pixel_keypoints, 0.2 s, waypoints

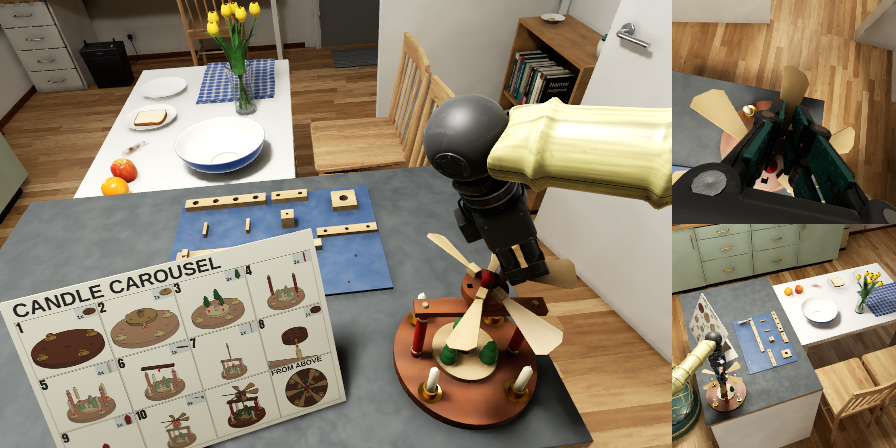R 253 54 569, 52 62 59, 1 69 -72, 11. Base. Camera 698, -4 -73 -69

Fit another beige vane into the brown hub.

R659478508681551504688573510 B500500500
